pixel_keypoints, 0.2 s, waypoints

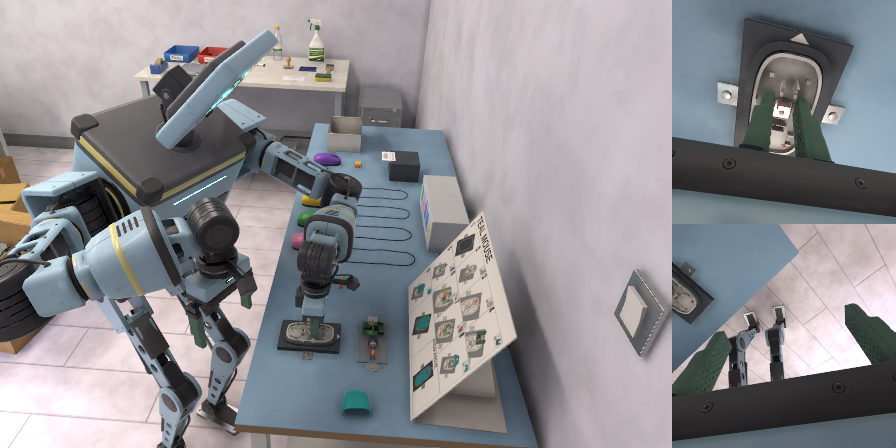R -204 176 906, -3 84 54, -53 45 -72, 110. L -50 248 1173, -4 84 55, -7 54 -84, 20. Base. Camera 1699, 3 -84 -54

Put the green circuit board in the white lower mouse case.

R382564500 L485580486483648487484630487 B500500500
